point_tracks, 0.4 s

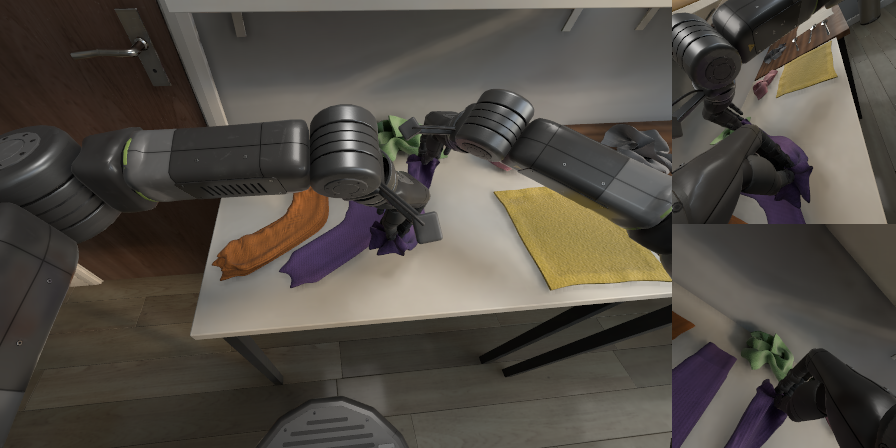R 189 -146 577, -1 40 92, 0 -92 40, 0, tips 14 38 125, 20 50 126, 4 50 125, -13 47 122, -28 48 110. L 99 13 452, -1 61 79, -81 46 -37, 0, tips 14 -39 125, 21 -52 126, 4 -50 125, -13 -47 121, -28 -49 109. Base. Head -5 42. Camera 466, 1 -61 -79
0: (445.4, 110.5, 0.467)
1: (424.2, 158.3, 0.573)
2: (423.0, 150.7, 0.581)
3: (0.014, 0.038, 0.125)
4: (0.020, 0.050, 0.126)
5: (0.004, 0.050, 0.125)
6: (-0.013, 0.047, 0.122)
7: (-0.028, 0.048, 0.110)
10: (411.3, 176.8, 0.358)
11: (390.2, 233.4, 0.449)
12: (398.9, 227.8, 0.456)
13: (0.014, -0.039, 0.125)
14: (0.021, -0.052, 0.126)
15: (0.004, -0.050, 0.125)
16: (-0.013, -0.047, 0.121)
17: (-0.028, -0.049, 0.109)
base: (0.000, 0.000, 0.000)
head: (-0.087, 0.732)

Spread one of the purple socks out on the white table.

0: (411.7, 113.2, 0.484)
1: (397.3, 161.4, 0.587)
2: (396.4, 154.2, 0.596)
3: (0.019, 0.071, 0.109)
4: (0.019, 0.033, 0.118)
5: (0.005, 0.042, 0.121)
10: (369.7, 180.4, 0.371)
11: (357.3, 234.9, 0.462)
12: (366.3, 229.4, 0.469)
13: (0.019, -0.072, 0.110)
14: (0.019, -0.032, 0.117)
15: (0.005, -0.041, 0.121)
